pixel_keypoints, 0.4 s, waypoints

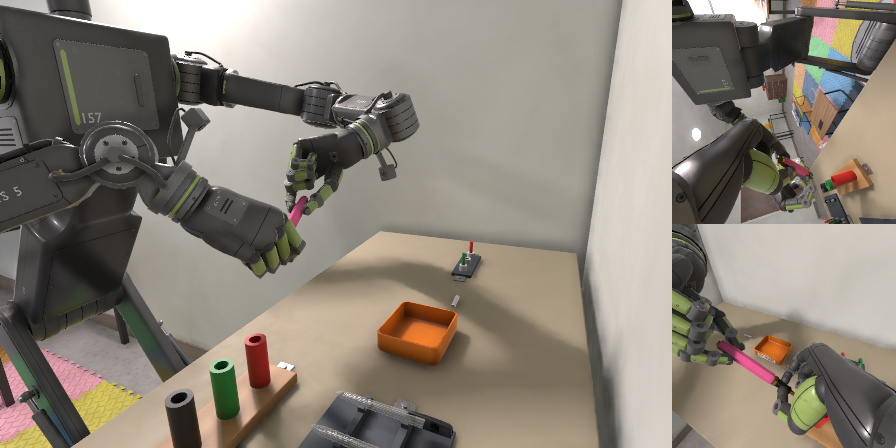R -78 49 513, 23 64 73, 93 6 -35, 0, tips 18 35 106, 19 54 108, 7 45 62, -10 42 56, -22 41 52. L -54 -27 566, -30 77 -56, 93 10 -35, 2, tips 16 -34 124, 16 -57 124, 7 -45 63, -10 -43 56, -22 -42 51. Base. Camera 1087, -4 -96 -27

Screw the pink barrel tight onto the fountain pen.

R406462499t502518490i504484488r500500500l500500500 L486391501464468497461476508t502478491i504521490m500500500r500500500l500500500 B500500500
